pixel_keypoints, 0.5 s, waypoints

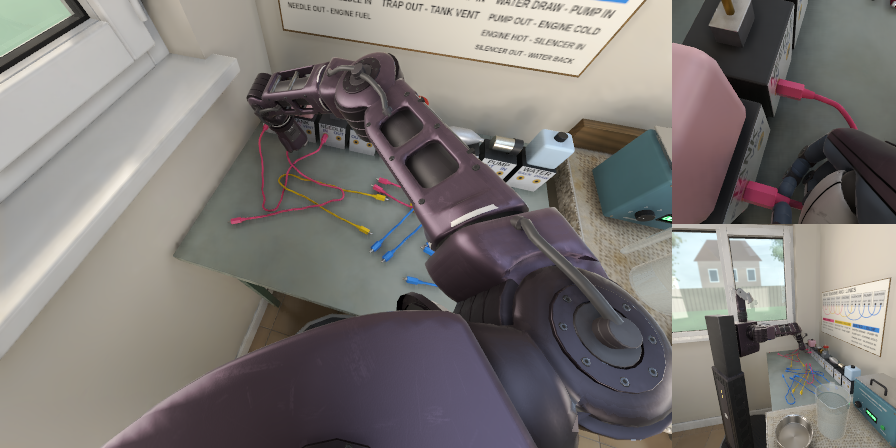R -126 -247 688, -35 -22 91, 68 61 41, 0, tips 13 32 90, 17 47 91, 6 38 53, -8 35 47, -18 35 43. Base. Head -19 62. Camera 523, 0 -47 -88

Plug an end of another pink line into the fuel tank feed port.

R464362500452365500458373500t501501498i499498499m500499504r499500503l500500503 B500500500 E501500
